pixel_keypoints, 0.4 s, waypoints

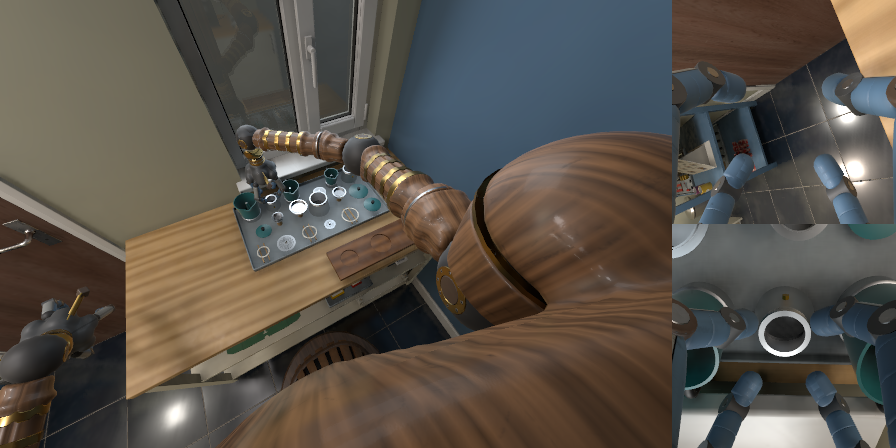R -300 -139 1002, 0 55 83, -96 -23 14, 65, tips 0 -42 178, 43 0 179, 0 43 179, -43 0 179. L -759 292 649, -63 12 76, 67 -41 62, 90, tips 0 55 179, 54 0 179, 0 -55 179, -54 0 179. Base. Head -29 57. Camera 859, 0 -55 -84

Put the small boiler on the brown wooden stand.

R428434539t500500500i500500500m500500500r500500500 L227665501266629504210671496i500500500m500500500r500500500 B500500500
